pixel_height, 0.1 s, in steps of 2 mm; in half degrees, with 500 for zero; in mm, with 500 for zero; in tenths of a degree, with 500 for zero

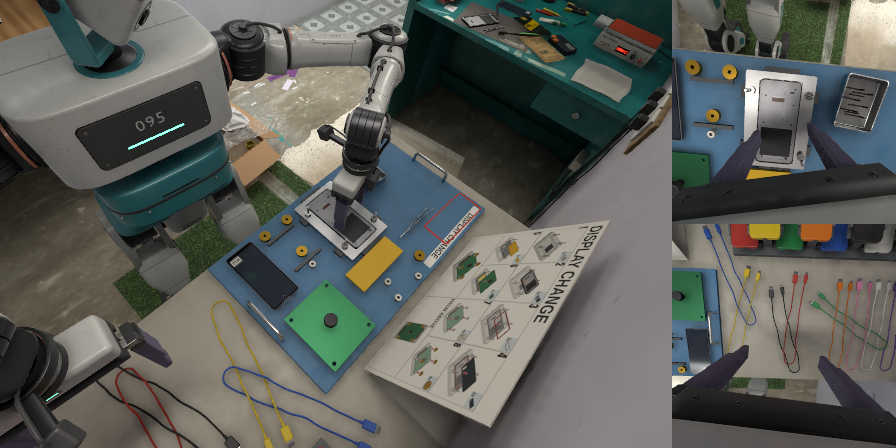R -253 540 49, 0 100 0, -76 0 -65, 128. L 87 687 452, 0 100 0, 48 0 87, 85. Base. Camera 1598, 7 85 52, 100 -8 0

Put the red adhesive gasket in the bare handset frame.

R112391529 L361208456500449500500 B500500500
